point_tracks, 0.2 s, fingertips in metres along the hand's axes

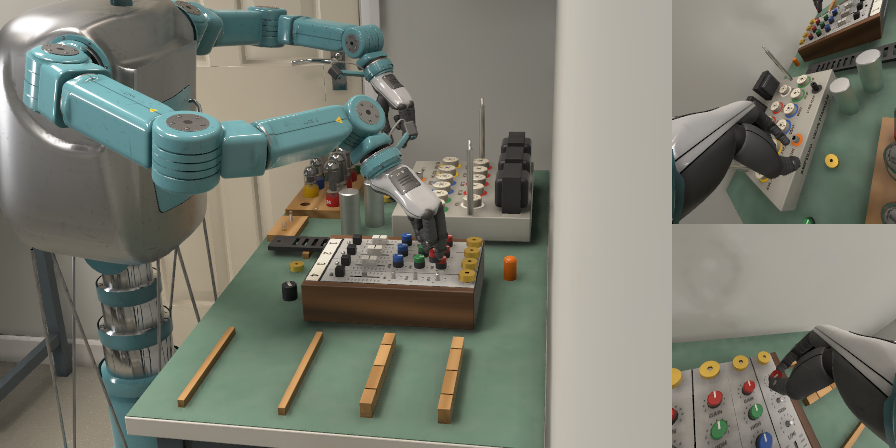R 147 37 1349, 28 84 46, 46 30 -84, 4, tips 15 32 124, 16 59 125, 7 45 62. L 127 -176 1869, 6 93 35, -67 -23 71, 12, tips 15 -28 124, 15 -66 125, 7 -44 74. Base. Camera 643, -6 -93 -36
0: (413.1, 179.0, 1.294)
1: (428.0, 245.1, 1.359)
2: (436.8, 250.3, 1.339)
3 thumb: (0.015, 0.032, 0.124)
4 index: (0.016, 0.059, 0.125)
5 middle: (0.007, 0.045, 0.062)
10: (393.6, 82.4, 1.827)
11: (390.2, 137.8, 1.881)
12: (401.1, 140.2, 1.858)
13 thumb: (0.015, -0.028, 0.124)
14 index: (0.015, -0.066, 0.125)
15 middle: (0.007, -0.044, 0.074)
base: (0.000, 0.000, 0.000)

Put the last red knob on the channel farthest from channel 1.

0: (415.7, 187.1, 1.291)
1: (431.5, 253.5, 1.353)
2: (438.8, 257.9, 1.337)
3 thumb: (0.017, 0.044, 0.121)
4 index: (0.018, 0.048, 0.122)
10: (393.5, 82.7, 1.827)
11: (390.0, 138.1, 1.881)
12: (401.0, 140.5, 1.858)
